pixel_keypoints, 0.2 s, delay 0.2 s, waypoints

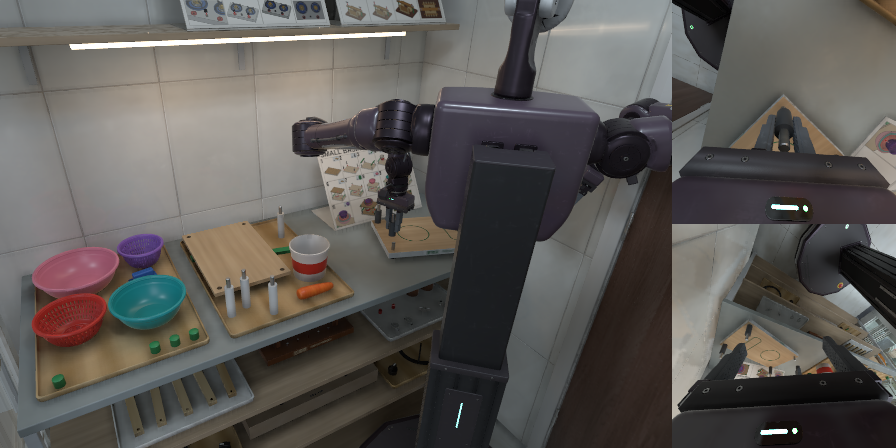R 635 -65 1252, -40 71 58, -41 43 -81, 110. L 186 8 1460, -2 88 47, -77 -31 55, 23. Base. Camera 823, 2 -88 -48

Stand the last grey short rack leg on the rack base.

R757414500725451500725478500 L561460511555507507560510516 B500500500
